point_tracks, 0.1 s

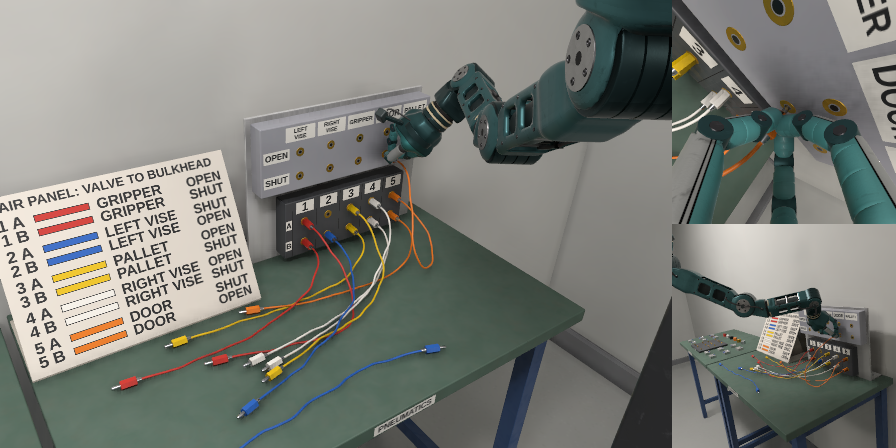R 122 -157 1312, -40 24 89, 59 -67 45, 0, tips 0 -10 152, 0 0 147, -12 7 151. Base. Camera 739, 5 -86 -50
0: (420.4, 129.4, 1.206)
1: (389.0, 153.3, 1.308)
2: (394.1, 147.6, 1.317)
3: (0.000, -0.010, 0.152)
4: (0.000, 0.000, 0.147)
5: (-0.012, 0.007, 0.151)
base: (0.000, 0.000, 0.000)

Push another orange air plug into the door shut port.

0: (418.0, 128.4, 1.211)
1: (384.1, 155.1, 1.308)
2: (394.4, 143.7, 1.326)
3: (0.000, 0.015, 0.136)
4: (-0.020, -0.011, 0.129)
5: (0.015, -0.010, 0.129)
